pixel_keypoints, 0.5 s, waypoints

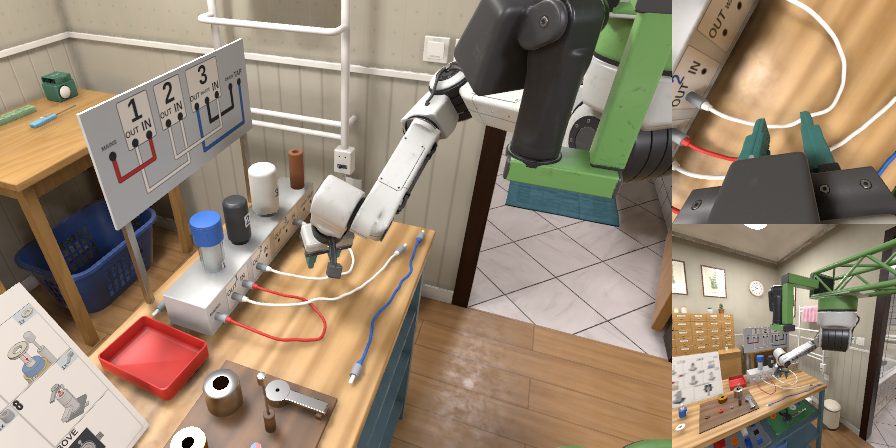R -32 72 998, -15 49 86, 95 -19 27, 38. Base. Camera 712, 0 -81 -58

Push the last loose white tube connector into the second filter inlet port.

R526490551517526561543532535
